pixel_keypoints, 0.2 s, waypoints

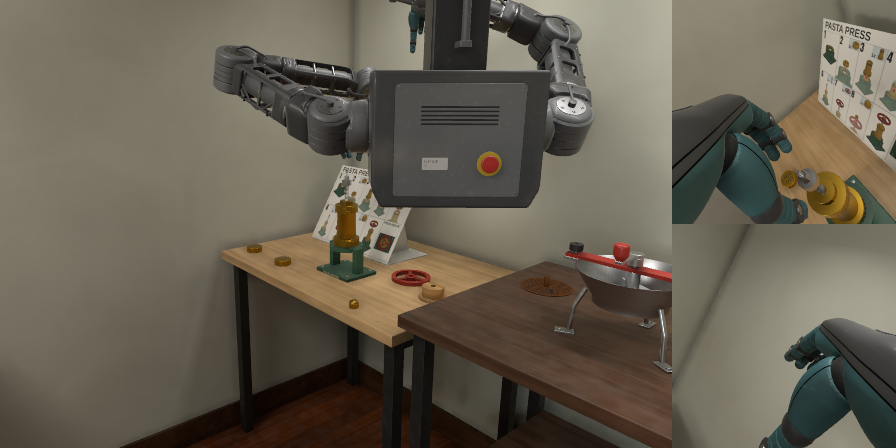R 229 -536 1558, 0 70 72, 20 -70 68, 96, tips 15 -12 123, 21 106 124, 4 106 125, -13 107 122. L 49 -201 1562, 0 97 24, 50 21 -84, 51, tips 15 -14 125, 24 -80 125, 6 -80 125, -10 -40 66. Base. Camera 564, 0 -97 -25

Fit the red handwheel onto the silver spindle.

Rt500500500i500500500r500500500 L521342505529407500512402509t500514500i500487500m500486500r500500500 B500500500
